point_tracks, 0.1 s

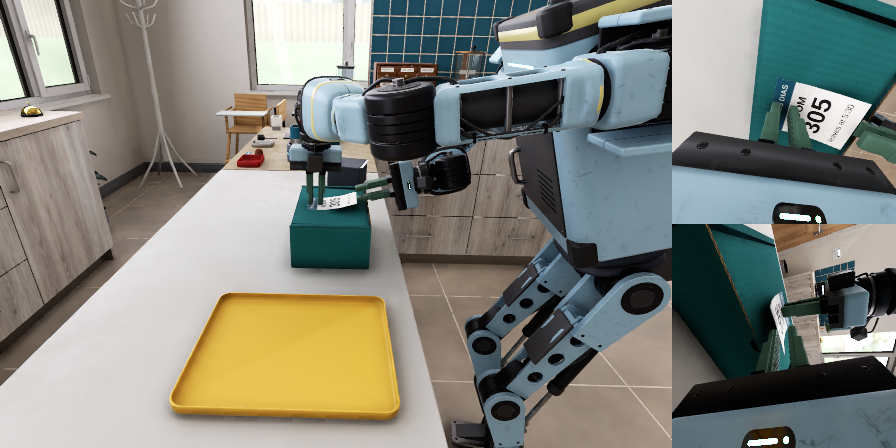R 59 -72 879, -97 21 11, -24 -89 -39, 14. L -47 -58 884, -3 90 42, 100 4 0, 12. Base. Camera 430, 1 -91 -42
0: (412.6, 179.9, 0.866)
1: (362.2, 198.4, 0.886)
2: (359.0, 184.9, 0.873)
10: (315.3, 146.2, 0.833)
11: (321.6, 197.9, 0.884)
12: (307.7, 197.4, 0.884)
base: (0.000, 0.000, 0.000)

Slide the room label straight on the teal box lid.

0: (423.5, 171.9, 0.887)
1: (376.3, 198.3, 0.916)
2: (369.5, 170.9, 0.888)
10: (315.2, 147.1, 0.834)
11: (321.6, 198.7, 0.885)
12: (307.8, 198.2, 0.885)
